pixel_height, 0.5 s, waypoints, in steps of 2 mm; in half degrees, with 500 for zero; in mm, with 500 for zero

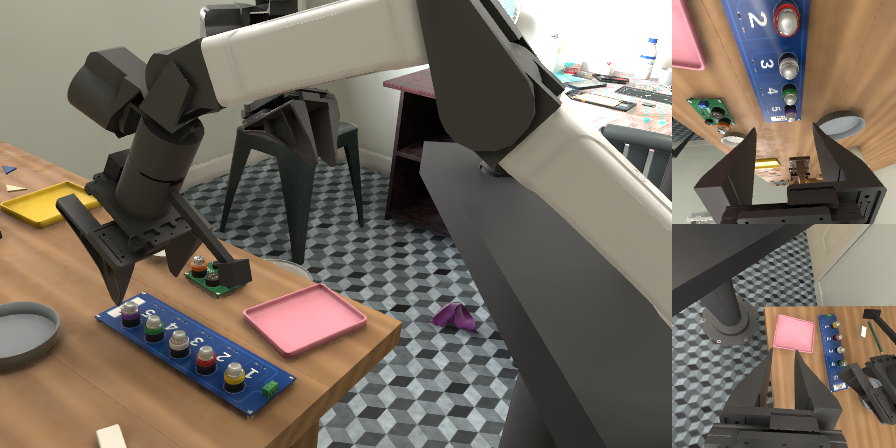R 4 259 696, 25 81 -53, -72 -22 -66, 30. L -176 368 563, -39 88 27, -57 0 -82, 75. Camera 1212, 3 45 89, 100 -8 0

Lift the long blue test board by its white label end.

R293163470486531483500 L134285414
